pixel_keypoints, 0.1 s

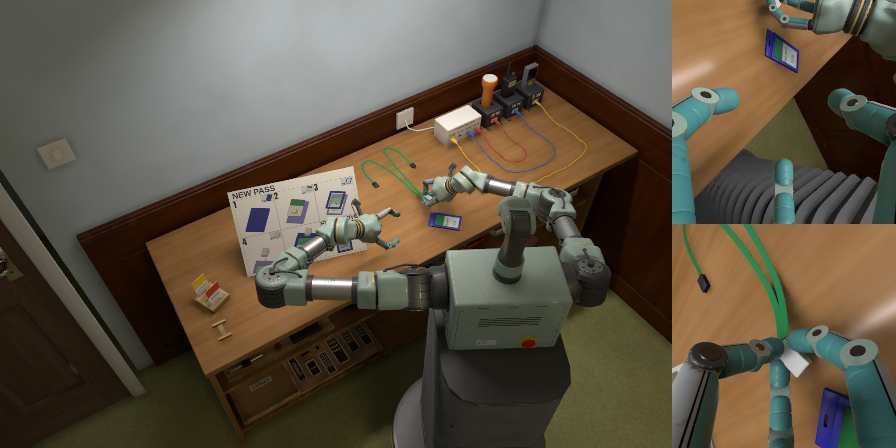R 331 -103 2095, -42 17 89, 57 82 11, 10, tips 0 -9 142, 15 4 145, -15 4 145. L 173 9 1847, 71 -5 70, 38 -82 -44, 81, tips 0 48 147, 42 -24 147, -42 -24 147. Base. Camera 1569, -7 -66 -75

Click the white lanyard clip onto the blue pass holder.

R612452494586465489590470489t500500500i488497494m512497494 L527506500558486501547520499t500500500i500500500m500500500 B500500500
